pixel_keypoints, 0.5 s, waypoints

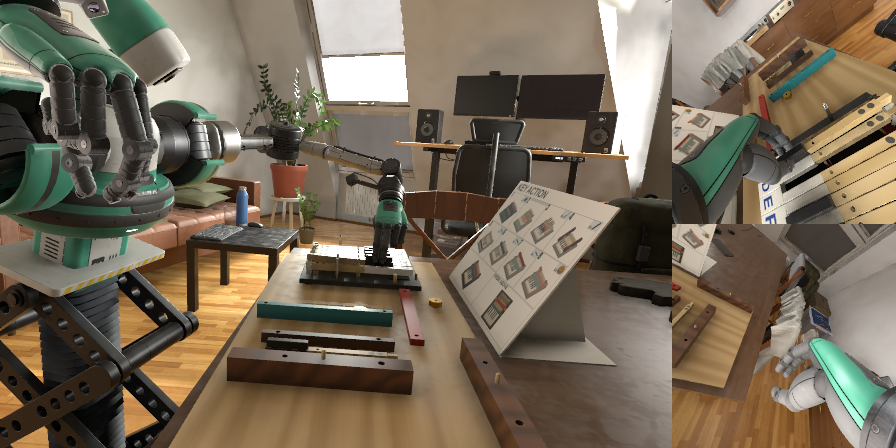R -194 -35 368, -4 98 20, 95 10 -29, 21, tips 15 29 125, 24 65 126, 7 65 126, -10 40 66, -21 39 60. L 103 76 1047, -11 98 14, 5 -14 99, 6, tips 15 -36 124, 24 -57 125, 7 -57 125, -10 -42 56, -22 -41 51. Base. Camera 352, 5 -98 -20

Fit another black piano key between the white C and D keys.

R258208499247434501290440498t500500500i500500500r500500499l499500500 L548474501542546497542549504t503483494i498508497m499509496r500500500l501500500 B500500500
